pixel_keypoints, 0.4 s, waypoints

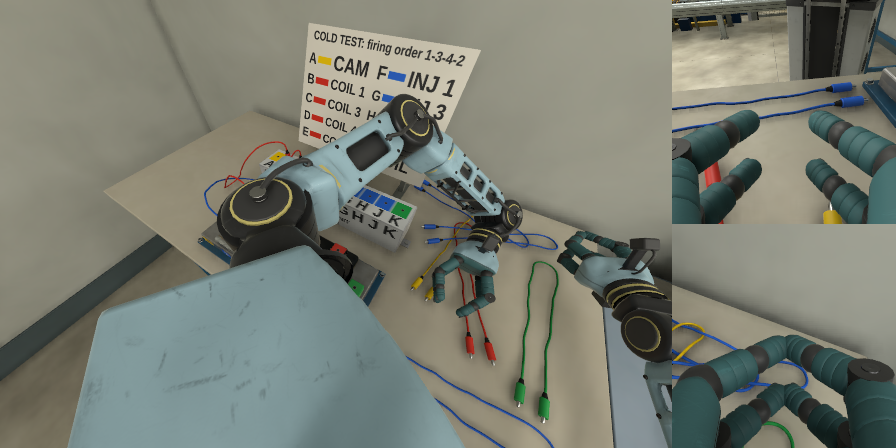R 513 41 470, 31 -51 80, 94 6 -33, 0, tips 19 -4 129, 19 5 130, -19 5 130, -19 -5 130. L 229 155 443, -57 79 -23, -79 -45 43, 30, tips 19 23 131, 19 -23 131, -19 -23 131, -19 23 131. Base. Head 68 52. Camera 1335, 0 -61 -79

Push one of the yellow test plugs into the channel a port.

R733556689701508652711511659t500526482i500460466m500462466r500538466 L637526536595580561614601569t500500499i500500500m500500500r500500500 B500500500
